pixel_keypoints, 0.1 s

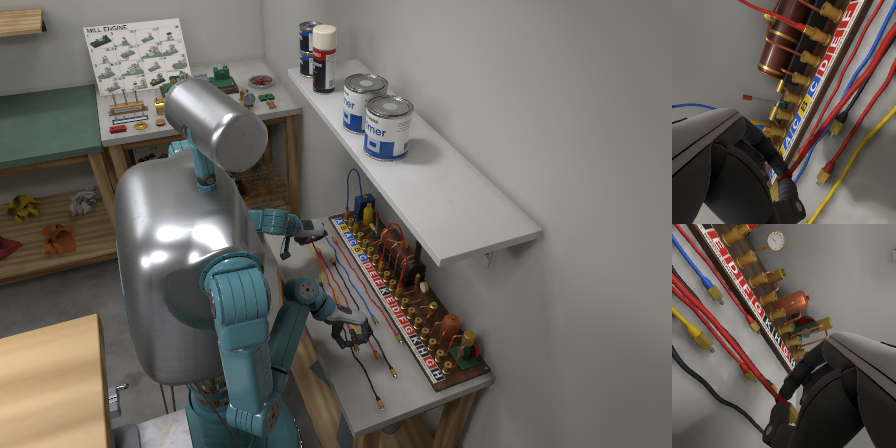R 51 313 1275, 18 93 31, 97 -22 9, 0, tips 18 36 106, 19 56 108, 6 44 65. L -76 53 1574, -6 39 92, -93 31 -20, 0, tips 18 -36 106, 19 -56 107, 7 -43 66. Base. Camera 1131, 3 -76 -65

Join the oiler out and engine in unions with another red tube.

R511620500514685500524681500t500503499i500497498m500500500 L476501500t500498499i500502499m500499499 B499490500
